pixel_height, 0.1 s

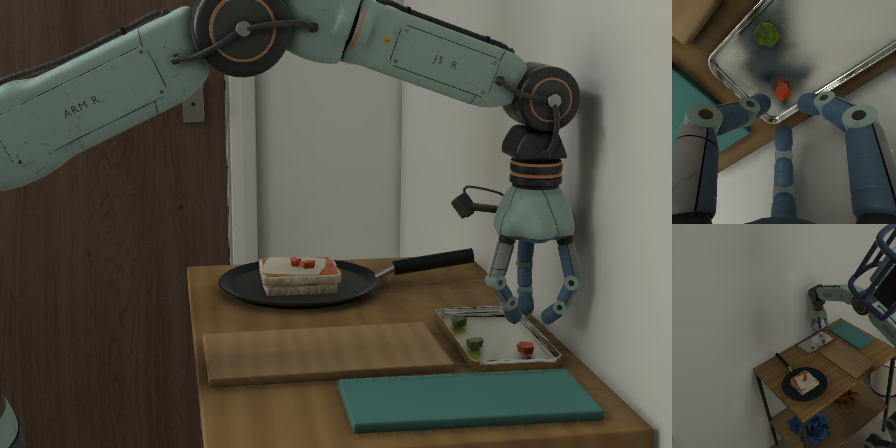R 230 398 1217, 0 100 0, 87 0 49, 29, tips 0 -22 147, 20 11 147, -20 11 147. Base. Camera 457, 0 24 97, 100 0 0

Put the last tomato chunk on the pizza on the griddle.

R529324038500500500499t500501500i499500500m501500500 B500500500
